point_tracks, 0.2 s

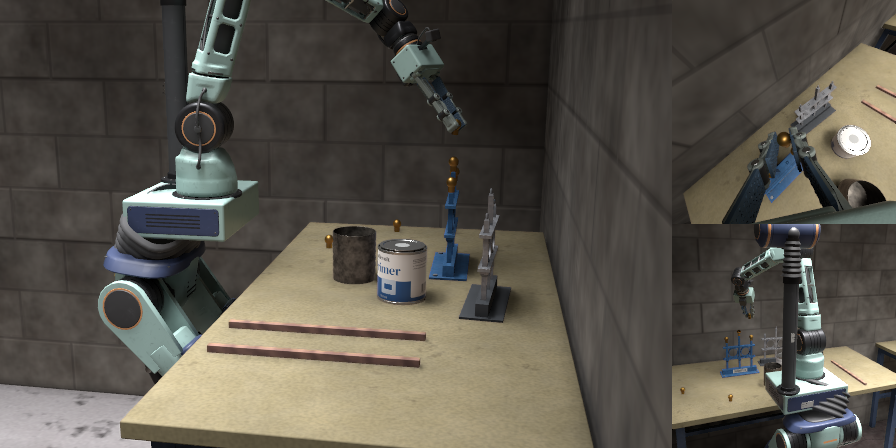R 251 -220 1782, 48 85 -23, -64 16 -75, 21. Base. Camera 533, 0 -97 -23
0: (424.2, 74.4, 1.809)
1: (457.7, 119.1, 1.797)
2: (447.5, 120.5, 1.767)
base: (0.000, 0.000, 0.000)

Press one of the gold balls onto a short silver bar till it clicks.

0: (438.5, 83.5, 1.775)
1: (469.9, 128.7, 1.747)
2: (464.2, 129.4, 1.733)
